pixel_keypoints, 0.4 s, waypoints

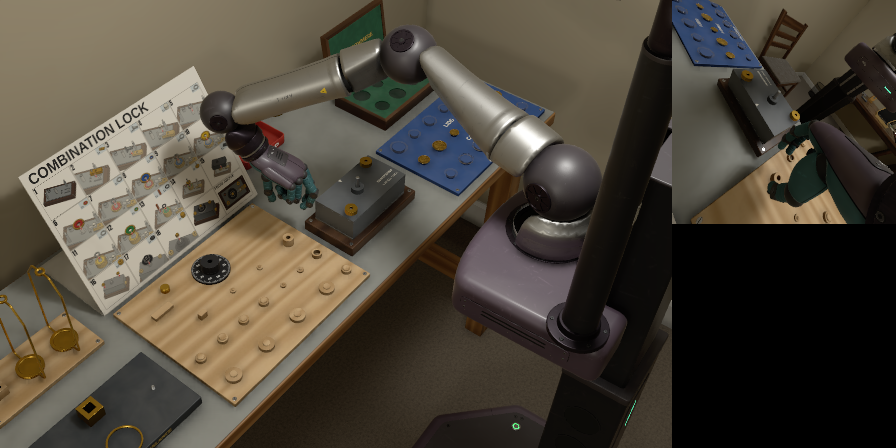R -93 -50 1706, -1 70 71, 98 13 -12, 49, tips 15 15 125, 24 78 125, 6 79 125, -10 40 66, -21 39 60. Base. Camera 1272, 0 -70 -71

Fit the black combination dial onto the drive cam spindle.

R427412489414491479448470500t500499499i500501500m500500500r500500500l500500500 B500500500
